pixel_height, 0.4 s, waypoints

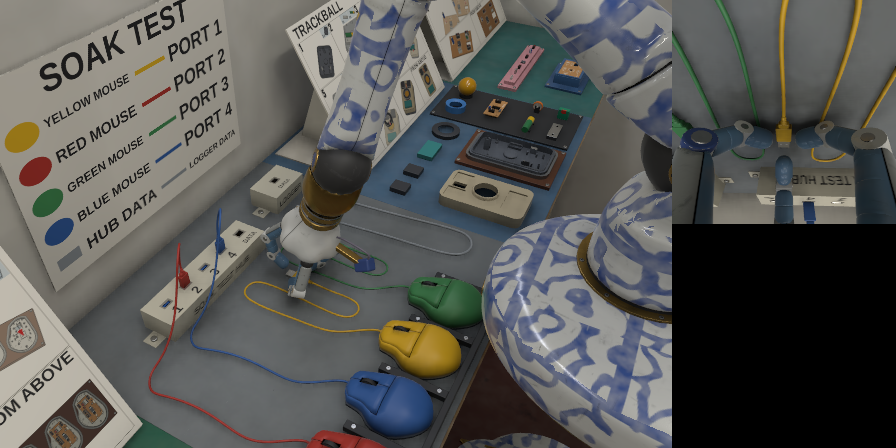R -67 667 668, -29 94 18, -84 -15 -53, 26, tips 0 -21 132, 18 11 132, -18 10 133. Base. Camera 675, 0 65 76, 100 0 0

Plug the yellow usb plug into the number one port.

R293274004500500500501i501500500m501500499 B500500500
